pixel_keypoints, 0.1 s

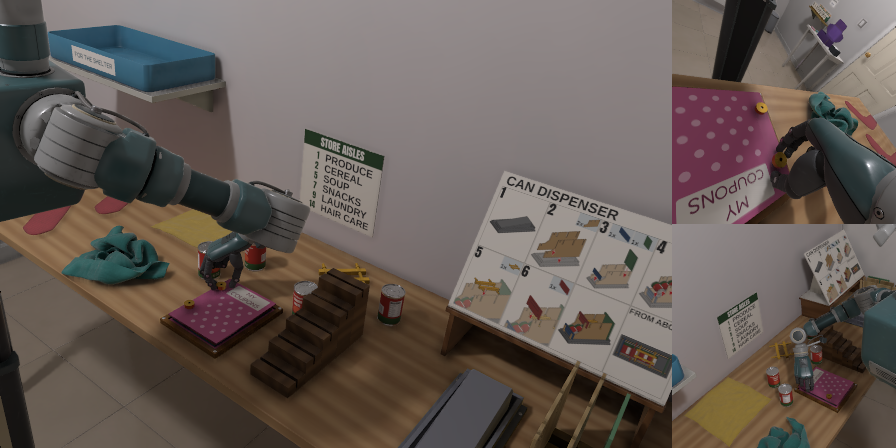R -273 142 1408, -10 88 47, -99 -3 -15, 27, tips 15 26 124, 24 67 126, 6 68 126, -10 40 66, -21 39 60. Base. Camera 861, 10 -88 -47

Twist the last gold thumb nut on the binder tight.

R387521501394584503379587498t500505500i500499500m500494500r500500500l500501499 B500500500
